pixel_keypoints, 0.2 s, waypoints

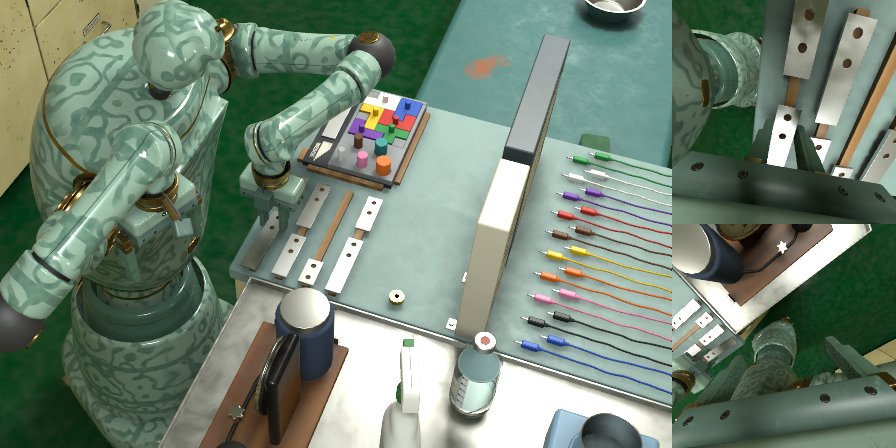R -258 40 1405, -3 65 76, -68 54 -49, 110. L -118 -4 1772, -2 66 75, 92 30 -24, 29. Base. Camera 1359, 2 -66 -75

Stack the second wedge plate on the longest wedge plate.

R320458500 L435417490442486492433482488 B500500500
